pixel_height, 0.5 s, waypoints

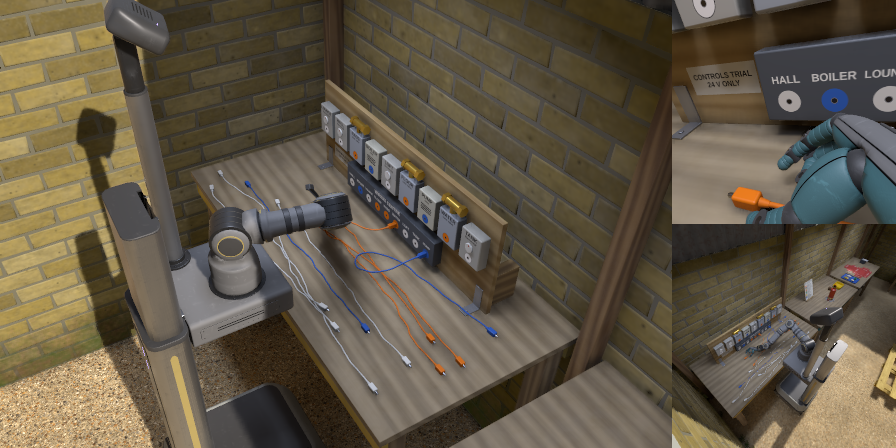R -39 1285 1717, -37 58 73, 89 0 46, 28, tips 13 11 105, 13 66 105, 5 37 63. Base. Camera 1318, -1 63 78, 100 1 0

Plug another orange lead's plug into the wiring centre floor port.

R324199011500499500489t500508500i500492500m500500500 B500500500
